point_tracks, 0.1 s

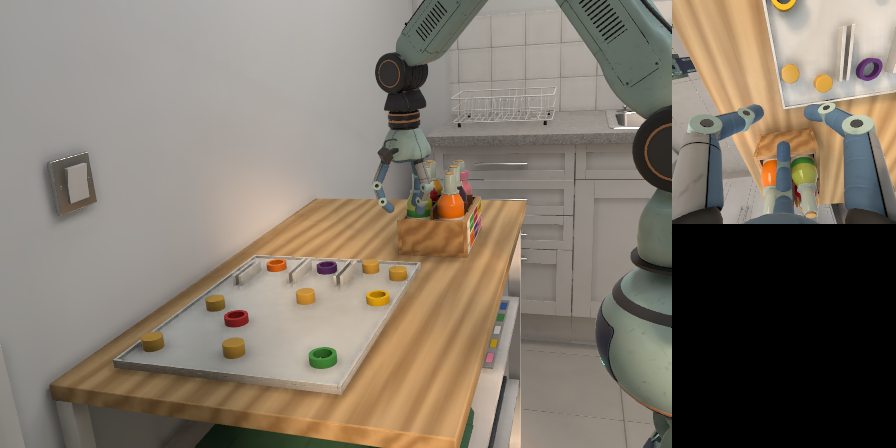R 140 -38 1273, 8 95 29, -51 -21 83, 53, tips 0 -35 146, 30 17 146, -31 17 147. Base. Camera 478, -8 -96 -28
0: (404.2, 141.7, 1.239)
1: (418.9, 206.7, 1.243)
2: (396.0, 199.7, 1.304)
3: (0.000, -0.035, 0.146)
4: (0.030, 0.017, 0.146)
5: (-0.031, 0.017, 0.147)
base: (0.000, 0.000, 0.000)

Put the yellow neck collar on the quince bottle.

0: (393.9, 155.0, 1.205)
1: (407.1, 222.2, 1.206)
2: (387.8, 213.8, 1.270)
